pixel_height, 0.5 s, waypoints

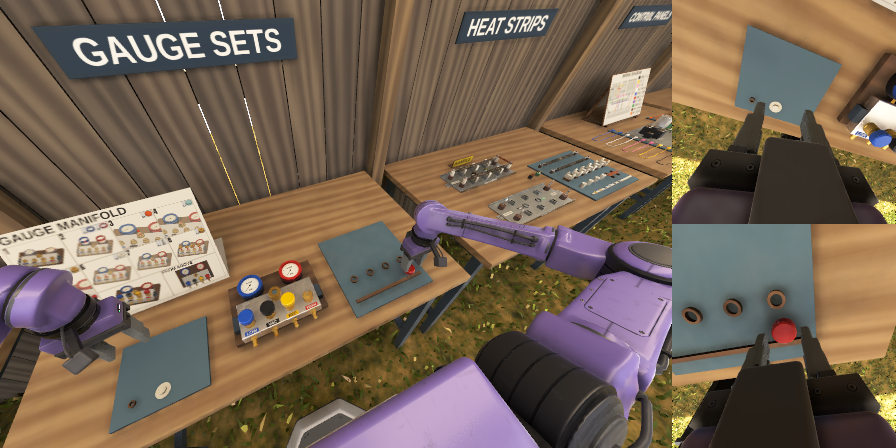R 243 605 408, 0 100 0, 90 0 43, 44. L -430 502 144, 0 100 0, 82 0 57, 50. Base. Camera 645, 0 72 70, 100 0 0

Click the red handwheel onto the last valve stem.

R409267016500500500500 L126342143 B500500500
